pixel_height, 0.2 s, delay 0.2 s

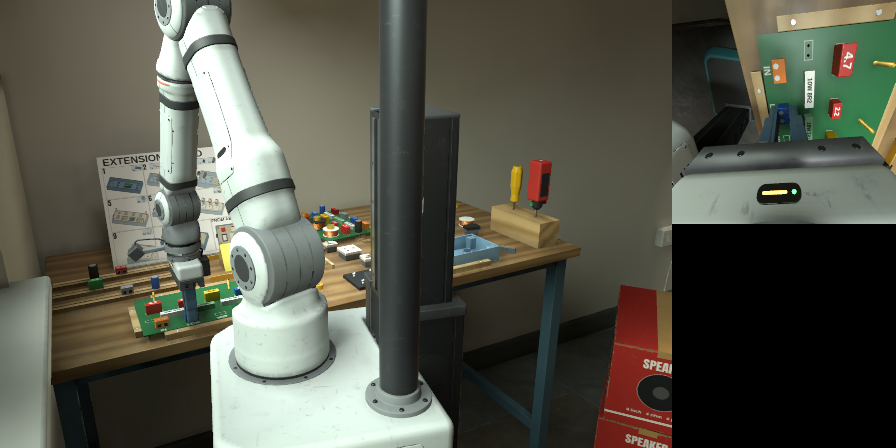R -303 514 1016, 1 100 -1, -43 1 90, 14. Base. Camera 544, -1 31 95, 100 2 0

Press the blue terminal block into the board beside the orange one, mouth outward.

R190312030500500500515 B500500500
